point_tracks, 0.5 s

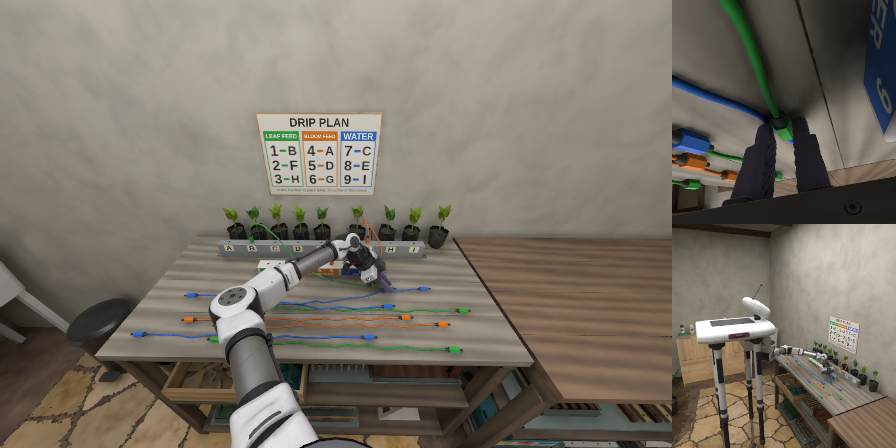R 178 214 778, 64 69 34, 16 -55 82, 15. Base. Head 0 34. Camera 1436, 0 -83 -56
0: (365.9, 262.9, 0.737)
1: (386.5, 288.7, 0.764)
2: (386.2, 280.8, 0.793)
base: (0.000, 0.000, 0.000)
head: (0.001, 0.601)

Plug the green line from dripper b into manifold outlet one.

0: (365.0, 259.5, 0.731)
1: (385.6, 283.8, 0.764)
2: (385.4, 279.4, 0.780)
head: (0.003, 0.602)
